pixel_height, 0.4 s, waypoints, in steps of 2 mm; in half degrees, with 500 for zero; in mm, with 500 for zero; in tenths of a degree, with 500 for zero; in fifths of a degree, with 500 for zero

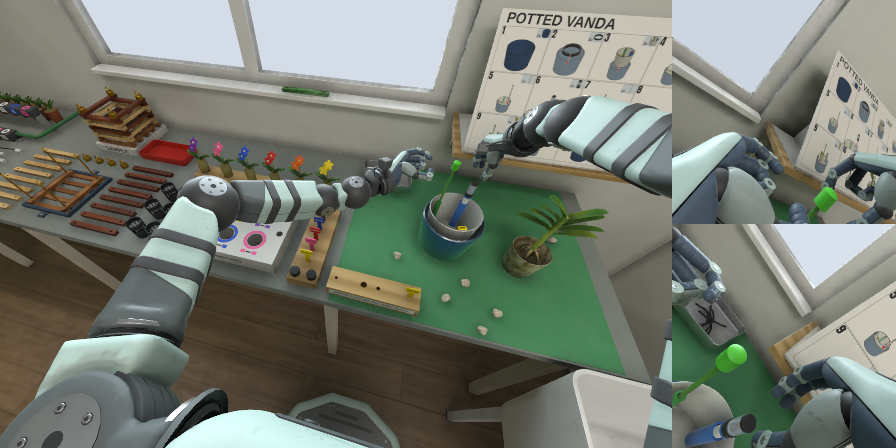R 338 410 487, 2 100 0, 9 0 100, 33, tips 12 17 105, 20 62 106, 5 61 105, -8 34 54. L 226 401 493, 99 0 -11, -11 1 -99, 21, tips 14 -16 90, 14 -62 92, 5 -37 63, -8 -34 56. Base. Head 15 51. Camera 1446, 0 78 62, 100 0 0

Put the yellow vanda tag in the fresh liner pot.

R473183521502508499499t500499500i500499500m500500500r500500501 L433164522t500501500i501500500m500500500r500500500 B500500500
